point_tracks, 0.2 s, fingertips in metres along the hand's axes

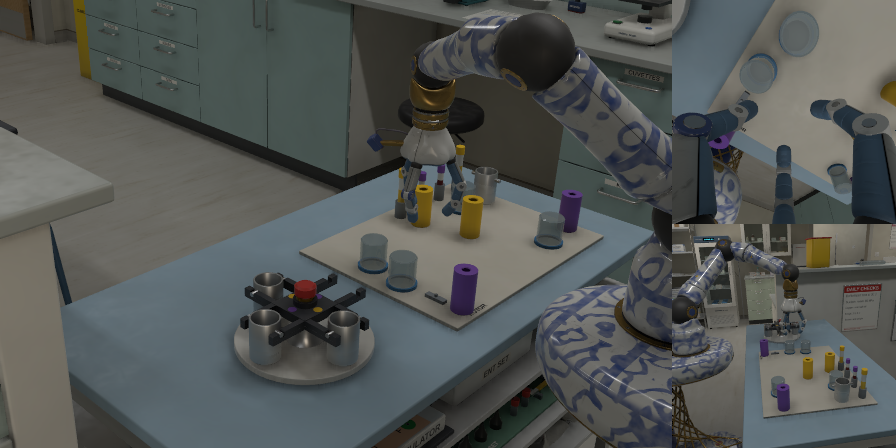R 153 -30 1493, -2 90 43, 55 -35 76, 61, tips 0 -39 146, 34 20 147, -34 19 147. Base. Camera 764, 3 -90 -44
0: (427.8, 140.5, 1.441)
1: (411.8, 213.8, 1.462)
2: (434.2, 198.1, 1.523)
3 thumb: (0.000, -0.039, 0.146)
4 index: (0.034, 0.020, 0.147)
5 middle: (-0.034, 0.019, 0.147)
base: (0.000, 0.000, 0.000)

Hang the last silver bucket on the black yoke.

0: (439.0, 132.8, 1.484)
1: (425.7, 204.7, 1.503)
2: (442.4, 188.4, 1.569)
4 index: (0.034, 0.020, 0.146)
5 middle: (-0.033, 0.019, 0.147)
